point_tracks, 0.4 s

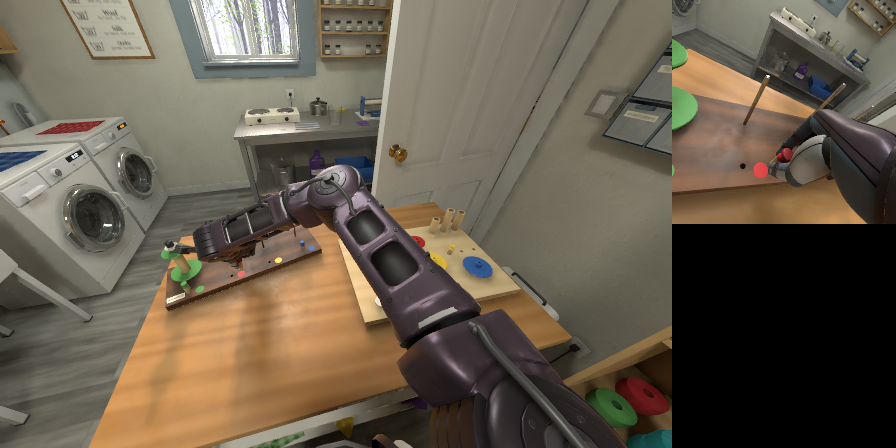R -269 105 616, -17 75 63, 7 -63 77, 2, tips 13 29 105, 13 50 106, 6 38 52, -9 36 47, -18 35 43. Base. Head -32 39. Camera 551, 0 -77 -64
0: (232.0, 229.0, 0.540)
1: (235.6, 264.3, 0.607)
2: (239.0, 258.1, 0.625)
3: (0.013, 0.029, 0.105)
4: (0.013, 0.050, 0.106)
5: (0.006, 0.038, 0.052)
6: (-0.009, 0.036, 0.047)
7: (-0.018, 0.035, 0.043)
base: (0.000, 0.000, 0.000)
head: (-0.562, 0.687)

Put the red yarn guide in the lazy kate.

0: (219.0, 232.5, 0.542)
1: (224.0, 267.2, 0.610)
2: (227.0, 261.5, 0.625)
3: (0.015, 0.041, 0.100)
4: (0.015, 0.037, 0.101)
6: (-0.009, 0.036, 0.046)
head: (-0.560, 0.687)
